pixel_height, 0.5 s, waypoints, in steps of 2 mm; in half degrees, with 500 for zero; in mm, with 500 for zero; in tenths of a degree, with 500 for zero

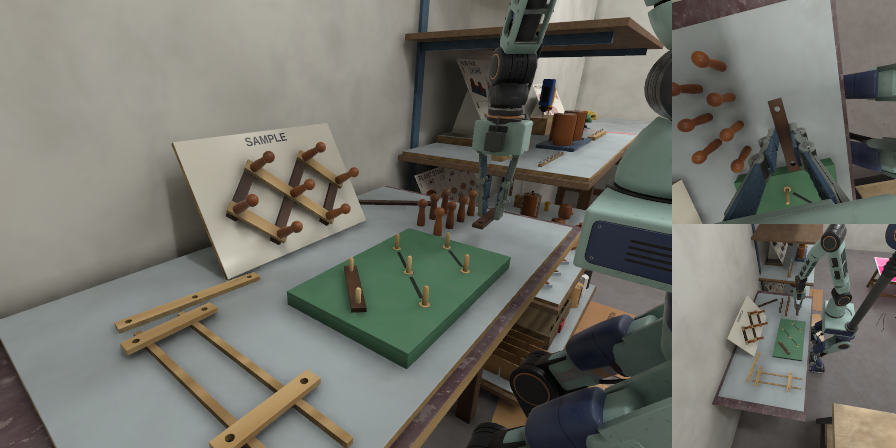R 332 265 788, 1 100 1, 78 0 -62, 21. Base. Camera 1073, 0 36 93, 100 0 0

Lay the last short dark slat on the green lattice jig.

R467204424499435500479 B500500500
